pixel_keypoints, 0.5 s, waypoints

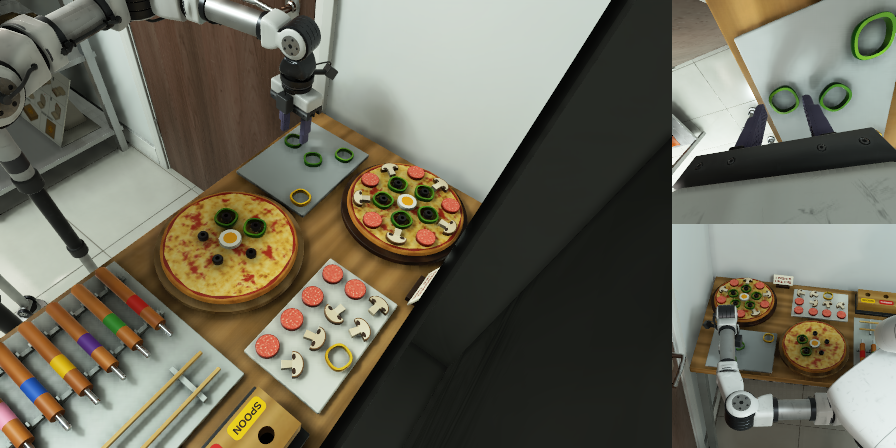R -96 -214 955, -12 61 78, 74 58 -34, 50. Base. Camera 674, 11 -61 -79

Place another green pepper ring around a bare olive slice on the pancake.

R460305518449362514467380518 B500500500
